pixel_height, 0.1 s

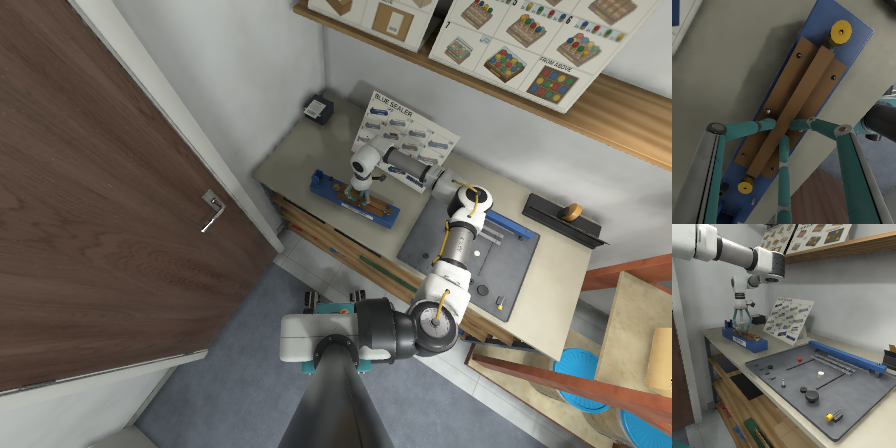R 99 1027 515, 2 100 0, -47 1 -88, 21, tips 0 -21 199, 13 8 198, -13 8 198. Base. Camera 1104, 0 93 36, 100 0 0

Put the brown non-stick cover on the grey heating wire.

R358198074500500500484t500513497i500492499m502491498 B500500500
